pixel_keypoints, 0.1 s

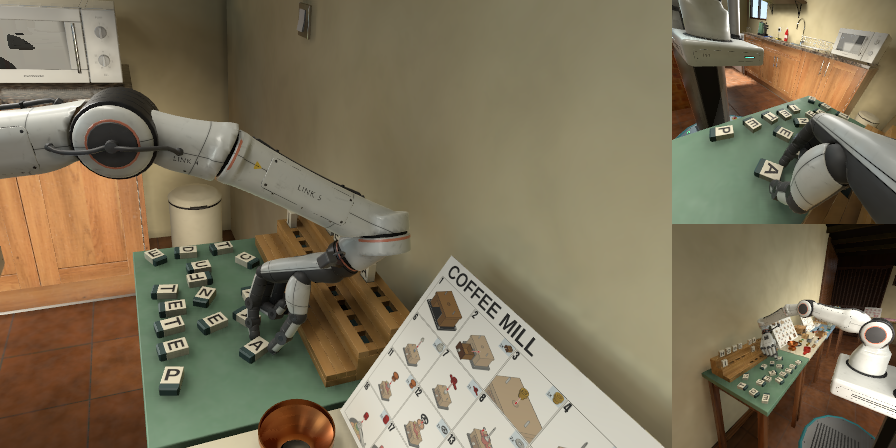R -127 201 896, -34 93 15, -78 -37 51, 13, tips 22 42 176, 22 89 178, 9 62 103, -14 57 92, -30 56 83. Base. Camera 620, 8 -89 -46

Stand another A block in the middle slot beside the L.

R450572497433666502425658495t501508498i501492498m500500495r500500496l501501496 B500500500
